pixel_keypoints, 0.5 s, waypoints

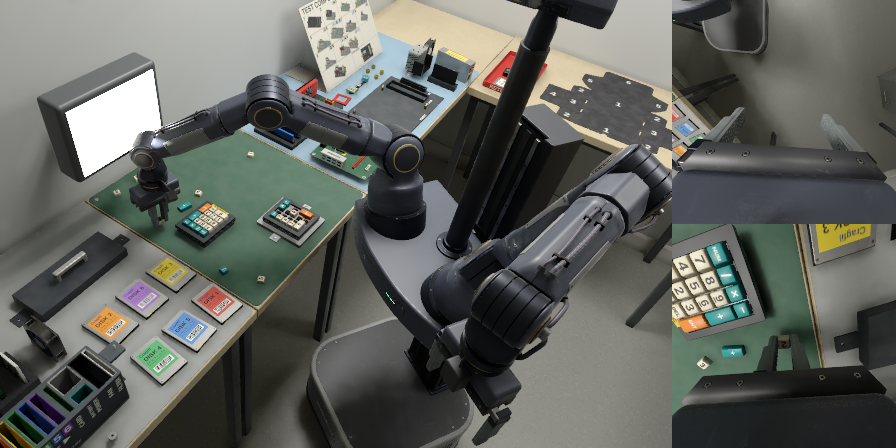R -455 -14 1372, -12 69 71, -69 46 -56, 17. L 174 250 763, -11 69 71, 42 68 -60, 110. Base. Camera 1054, 11 -69 -71

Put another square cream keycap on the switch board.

R357422491365471490356479493 L645694500 B500500500
